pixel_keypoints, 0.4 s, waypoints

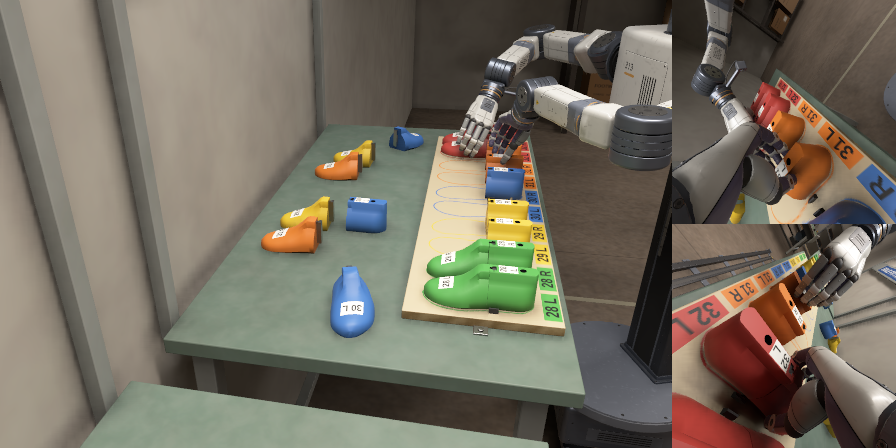R 382 -218 1658, -34 79 51, -24 45 -86, 70, tips 15 7 125, 21 92 125, 4 92 126, -12 86 122, -28 87 109. L 420 -167 1461, -31 79 53, -30 44 -84, 21, tips 15 -30 124, 22 -66 125, 4 -66 125, -13 -61 122, -28 -62 109. Base. Camera 585, -2 -89 -45

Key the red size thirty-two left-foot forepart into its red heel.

R654328500634378497633391504t504541491i498474498m500483498r500500500 L690335500666401504667396495t501465484i498524491m501512495r501505498l500499500 B500500500
